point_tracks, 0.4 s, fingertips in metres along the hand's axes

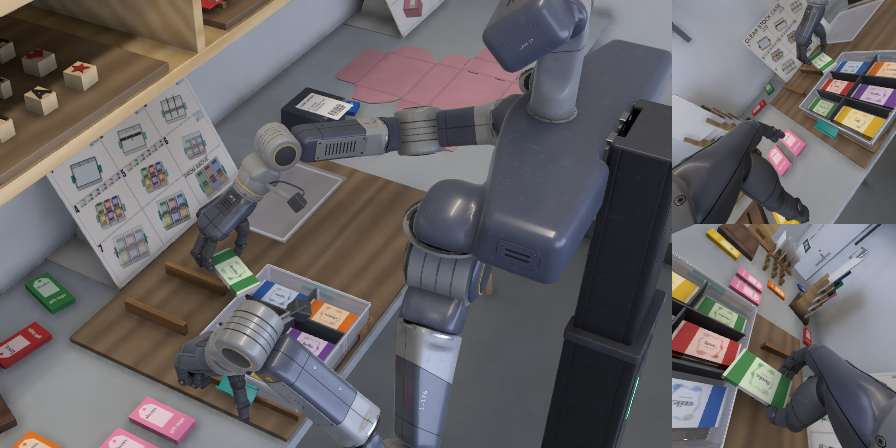R -208 61 1670, -14 70 70, -77 37 -52, 45, tips 16 15 124, 23 75 125, 7 75 126, -10 41 57, -22 41 52. L -169 241 1332, 0 79 61, 65 47 -60, 96, tips 15 12 123, 23 -105 125, 6 -107 125, -10 -40 67, -21 -39 59. Base. Camera 1188, 0 -79 -62
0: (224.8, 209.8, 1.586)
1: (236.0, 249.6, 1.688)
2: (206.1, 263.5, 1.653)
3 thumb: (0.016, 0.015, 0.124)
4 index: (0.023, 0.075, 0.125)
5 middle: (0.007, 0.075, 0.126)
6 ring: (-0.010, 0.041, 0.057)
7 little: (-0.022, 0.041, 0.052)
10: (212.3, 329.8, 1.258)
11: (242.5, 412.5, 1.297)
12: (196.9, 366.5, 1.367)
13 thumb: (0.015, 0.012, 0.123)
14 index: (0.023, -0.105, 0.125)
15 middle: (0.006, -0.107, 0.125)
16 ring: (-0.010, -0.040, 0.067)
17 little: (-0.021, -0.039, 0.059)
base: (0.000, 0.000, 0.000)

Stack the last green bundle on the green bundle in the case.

0: (226.7, 248.4, 1.497)
1: (223.5, 283.5, 1.600)
2: (203.6, 298.8, 1.567)
3 thumb: (0.016, 0.027, 0.123)
4 index: (0.023, 0.069, 0.124)
5 middle: (0.006, 0.069, 0.124)
6 ring: (-0.010, 0.043, 0.056)
7 little: (-0.022, 0.042, 0.051)
10: (212.5, 329.6, 1.258)
11: (242.7, 412.4, 1.297)
12: (197.1, 366.4, 1.367)
13 thumb: (0.015, 0.012, 0.124)
14 index: (0.023, -0.106, 0.124)
16 ring: (-0.010, -0.040, 0.066)
